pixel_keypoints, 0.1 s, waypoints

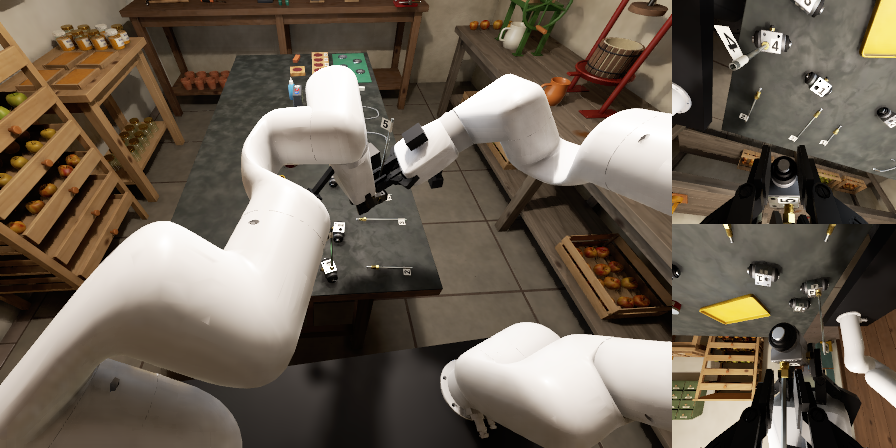R 99 -98 612, -77 46 45, 10 78 -62, 20. L 50 -53 623, 21 53 82, -46 -69 56, 26. Camera 661, 0 -63 -77

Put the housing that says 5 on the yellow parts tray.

R582360554536419507551437508 L511403499520457488525466511
